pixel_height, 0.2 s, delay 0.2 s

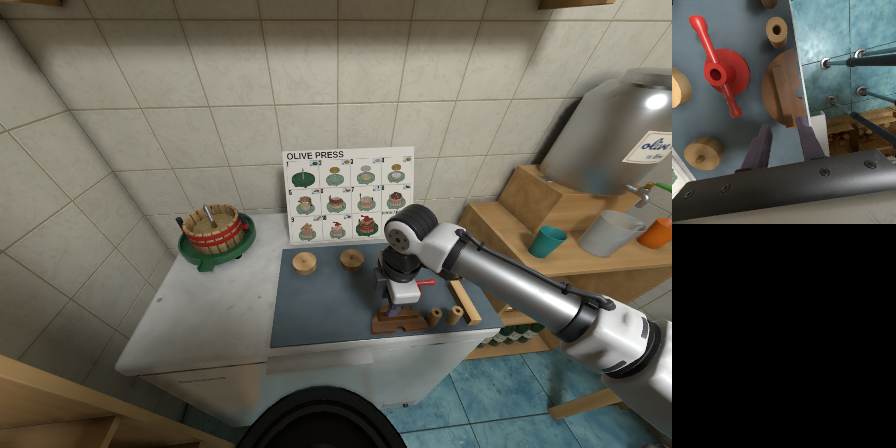R 119 462 264, 0 100 0, 9 0 -100, 35. Base. Head -8 41. Camera 548, 0 65 76, 100 0 0

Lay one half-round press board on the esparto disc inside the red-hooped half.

R391304084500500500500
